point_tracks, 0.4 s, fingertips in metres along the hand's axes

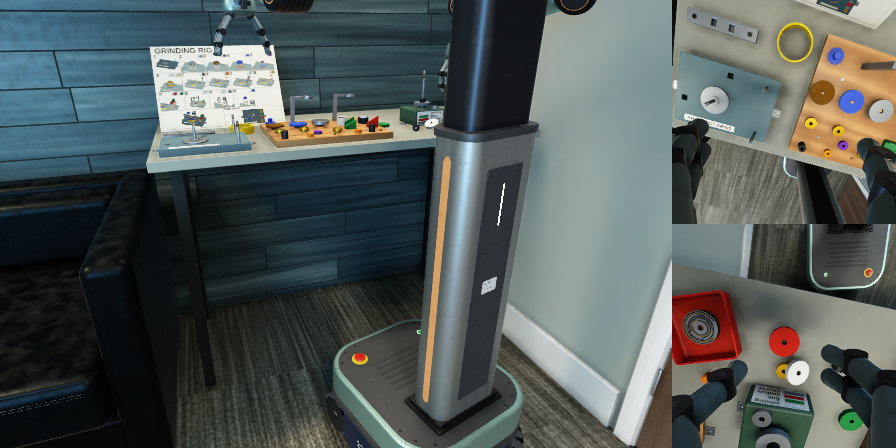R 378 -428 1345, 1 92 39, -84 22 -49, 65, tips 0 -41 146, 12 41 147, -12 41 146. L -262 -492 1203, 1 92 39, 85 -22 49, 126, tips 0 75 145, 12 -74 147, -12 -74 147. Base. Camera 1124, -1 -92 -39
0: (458.5, 46.2, 1.298)
1: (464.1, 86.5, 1.366)
2: (445.1, 88.3, 1.324)
3 thumb: (0.000, -0.041, 0.146)
4 index: (0.012, 0.041, 0.147)
5 middle: (-0.012, 0.041, 0.146)
10: (238.1, 1.2, 1.155)
11: (266.2, 48.5, 1.238)
12: (216.9, 49.4, 1.167)
13 thumb: (0.000, 0.075, 0.145)
14 index: (0.012, -0.074, 0.147)
15 middle: (-0.012, -0.074, 0.147)
base: (0.000, 0.000, 0.000)

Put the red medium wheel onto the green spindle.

0: (452.7, 68.7, 1.335)
1: (458.5, 106.8, 1.403)
2: (439.7, 109.1, 1.360)
3 thumb: (0.000, -0.042, 0.146)
10: (237.8, 1.4, 1.156)
11: (266.0, 48.7, 1.239)
12: (216.7, 49.6, 1.168)
